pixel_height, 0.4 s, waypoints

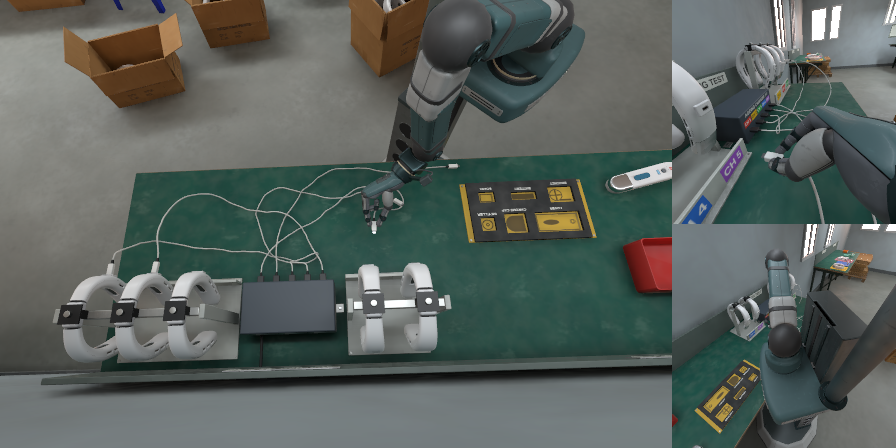R 74 876 313, -7 68 -73, -100 -2 8, 2, tips 16 34 124, 16 57 126, 7 45 63. Base. Camera 989, -3 94 33, 100 3 0

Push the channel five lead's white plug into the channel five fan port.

R366223164497500502498t501514496i503486495m500499500
